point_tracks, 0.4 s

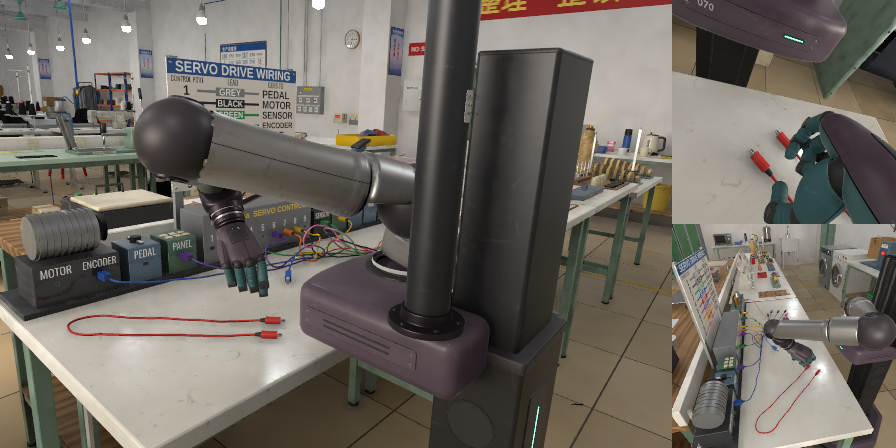R -144 130 875, 13 94 32, 42 25 -87, 15, tips 17 26 106, 17 68 108, 7 43 74, -10 40 66, -21 39 59. Base. Camera 403, 4 -97 -25
0: (245.4, 232.7, 0.836)
1: (255.2, 288.9, 0.891)
2: (260.3, 295.9, 0.860)
3: (0.017, 0.026, 0.106)
4: (0.017, 0.068, 0.108)
5: (0.007, 0.043, 0.074)
6: (-0.010, 0.040, 0.066)
7: (-0.021, 0.039, 0.059)
base: (0.000, 0.000, 0.000)

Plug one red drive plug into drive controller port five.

0: (241.8, 248.9, 0.825)
1: (252.5, 305.7, 0.877)
2: (255.7, 313.5, 0.845)
5: (0.007, 0.044, 0.073)
6: (-0.010, 0.041, 0.065)
7: (-0.021, 0.039, 0.060)
